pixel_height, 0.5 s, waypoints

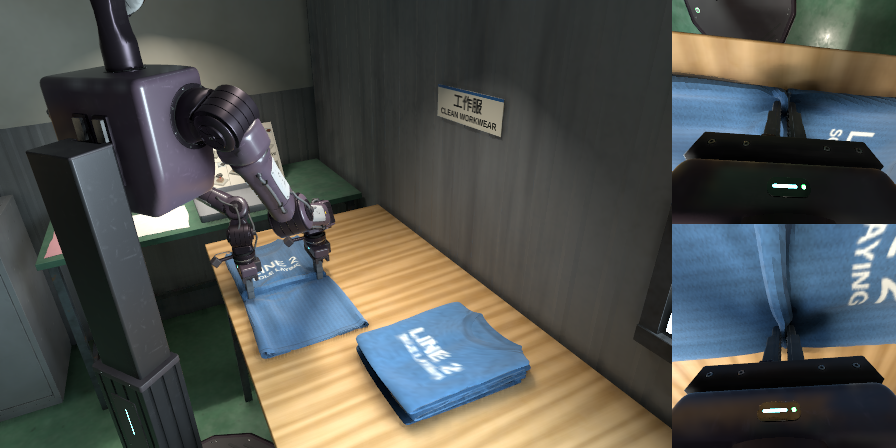R -110 826 1319, 1 100 0, -39 0 92, 7. L -321 825 1226, 0 100 0, -39 0 92, 8. Base. Camera 842, -3 44 90, 100 6 0

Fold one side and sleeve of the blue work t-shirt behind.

R317266045503500502493 L247284045503500500492 B500500500
